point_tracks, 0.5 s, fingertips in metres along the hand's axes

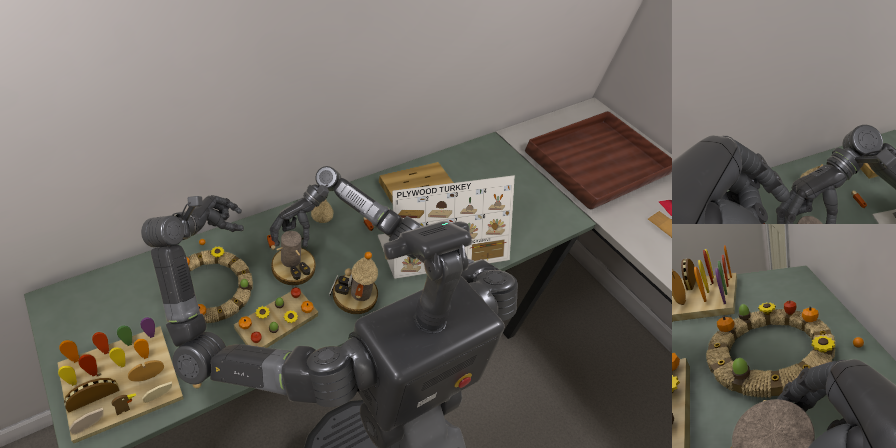R -136 54 1624, -6 98 17, -100 -5 -7, 67, tips 16 5 124, 24 87 126, 7 87 125, -10 42 59, -22 40 54. L -251 -14 1375, 76 29 59, 21 75 -63, 27, tips 15 -18 124, 15 -76 126, 6 -44 74, -10 -40 66, -22 -39 60. Base. Camera 1374, 7 -65 -75
0: (291.6, 201.4, 1.605)
1: (304.3, 241.5, 1.627)
2: (275.3, 240.2, 1.621)
3 thumb: (0.016, 0.005, 0.124)
4 index: (0.024, 0.087, 0.126)
5 middle: (0.007, 0.087, 0.125)
6 ring: (-0.010, 0.042, 0.059)
7 little: (-0.022, 0.040, 0.054)
10: (193.9, 203.0, 1.305)
11: (237.5, 224.4, 1.361)
12: (235.8, 210.8, 1.390)
13 thumb: (0.015, -0.018, 0.124)
14 index: (0.015, -0.076, 0.126)
15 middle: (0.006, -0.044, 0.074)
16 ring: (-0.010, -0.040, 0.066)
17 little: (-0.022, -0.039, 0.060)
base: (0.000, 0.000, 0.000)

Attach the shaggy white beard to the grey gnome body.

0: (291.6, 198.3, 1.603)
1: (304.2, 238.5, 1.626)
2: (275.3, 237.1, 1.620)
3 thumb: (0.015, 0.006, 0.124)
4 index: (0.023, 0.088, 0.126)
5 middle: (0.007, 0.088, 0.125)
6 ring: (-0.010, 0.041, 0.065)
7 little: (-0.021, 0.039, 0.058)
10: (193.9, 202.9, 1.305)
11: (237.5, 224.4, 1.361)
12: (235.9, 210.8, 1.390)
16 ring: (-0.010, -0.040, 0.065)
17 little: (-0.021, -0.039, 0.060)
